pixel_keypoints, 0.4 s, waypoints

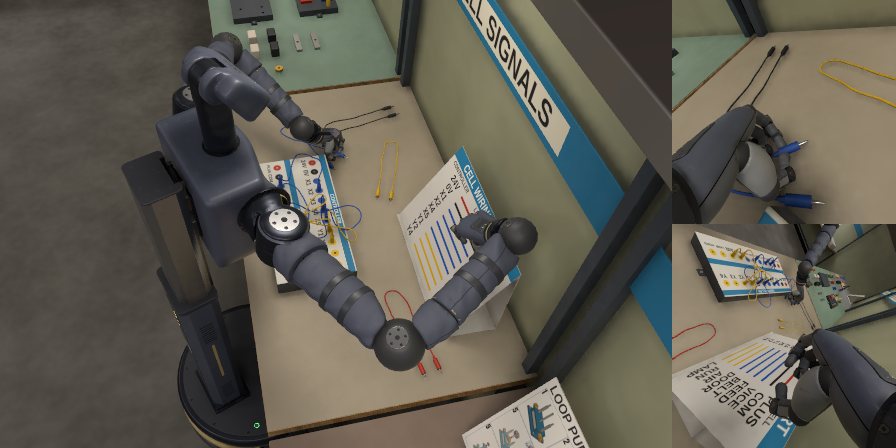R 310 55 1344, 20 45 87, -64 -62 46, 13, tips 17 27 106, 17 67 107, 6 43 74, -10 40 66, -22 39 60. L 7 -222 1933, 26 69 68, -44 71 -55, 0, tips 18 -35 105, 19 -56 107, 6 -43 68, -10 -40 61, -21 -40 55. Base. Camera 1385, 1 -61 -79

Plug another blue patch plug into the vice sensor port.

R634500500640542499627526501t500500500i500500500m500500500r500500500l500500500 L492339482501388482504382482t502488494i503512493m500500495r500499496l500499497 B500500500
